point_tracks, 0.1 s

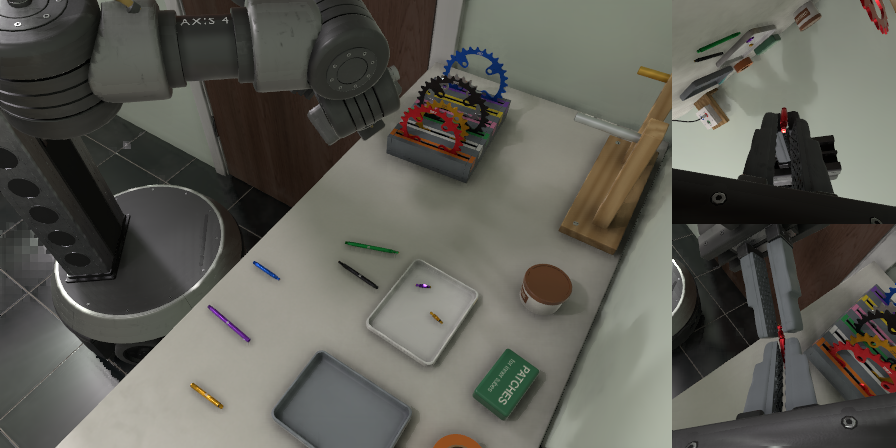R 25 -162 716, 3 -13 99, 81 -57 -10, 5. L 14 -182 741, 48 77 -42, 64 -64 -43, 13. Camera 594, -3 -63 -78
0: (353.5, 101.2, 0.597)
1: (345.7, 115.4, 0.717)
2: (359.8, 105.0, 0.715)
10: (307.6, 50.0, 0.791)
11: (352.0, 92.0, 0.734)
12: (337.6, 108.6, 0.748)

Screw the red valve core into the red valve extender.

0: (353.6, 101.3, 0.597)
1: (347.1, 114.4, 0.717)
2: (358.5, 106.1, 0.715)
10: (307.5, 49.8, 0.790)
11: (354.4, 94.6, 0.741)
12: (335.3, 105.9, 0.739)
